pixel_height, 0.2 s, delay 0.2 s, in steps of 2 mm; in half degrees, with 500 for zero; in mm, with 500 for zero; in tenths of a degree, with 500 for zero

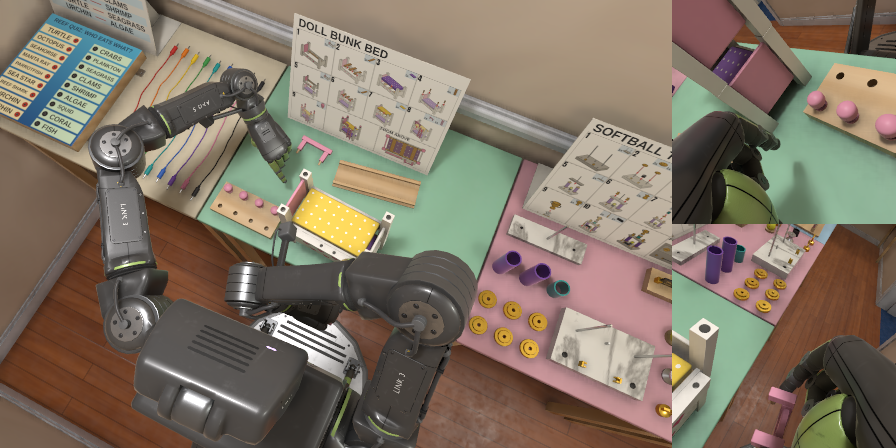R -21 851 135, 8 97 24, 92 1 -38, 32, tips 14 13 125, 15 76 125, 6 44 67, -10 42 60, -21 40 54. L -171 1000 489, 0 100 0, -58 0 82, 70, tips 15 11 123, 15 -103 125, 6 -43 74, -10 -40 66, -21 -39 59. Base. Camera 1829, -1 95 31, 100 1 0

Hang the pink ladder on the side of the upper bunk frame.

R333266478501513498485t500506500i500495499m500500500r500500500l500499501 L271162414500500500501t500500500i500498500m500500500r500500500l501500500 B500500500
